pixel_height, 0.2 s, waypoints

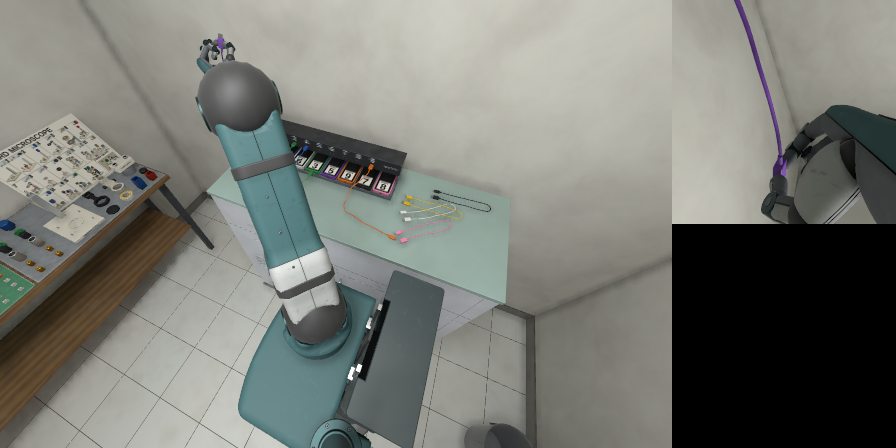R -308 265 789, 24 -54 81, -96 -1 28, 4, tips 18 34 107, 19 60 108, 7 45 62. Base. Head -66 55. Camera 784, 0 82 57, 100 0 0

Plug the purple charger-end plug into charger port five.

R203035519499495499496t502520487i503481488m500500500 B500500500
